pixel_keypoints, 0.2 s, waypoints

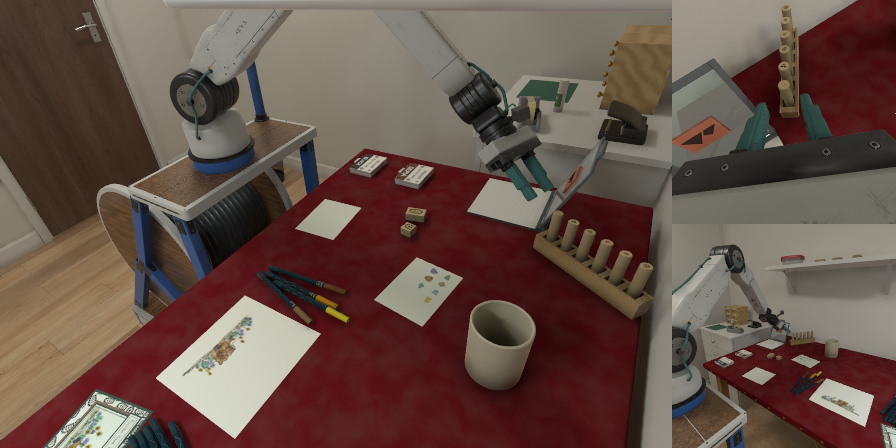R 395 -68 781, 49 85 -19, -83 39 -39, 40. Camera 569, -9 -80 -59

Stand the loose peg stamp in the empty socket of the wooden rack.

R658349498708410508674435488
